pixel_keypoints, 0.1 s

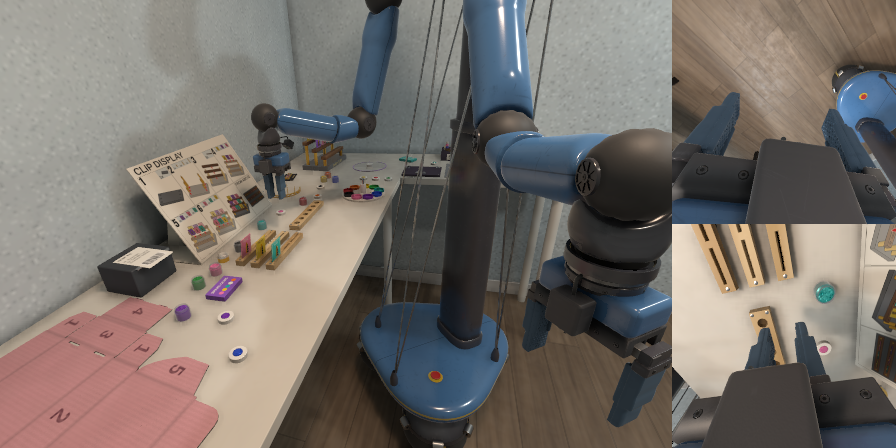R -180 -91 1050, 7 90 43, -94 -9 33, 26. L 262 161 382, 7 90 43, -34 -38 86, 94. Base. Camera 473, -7 -90 -43

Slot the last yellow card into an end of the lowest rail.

R427407452441468454427466455 L763581500 B500500500
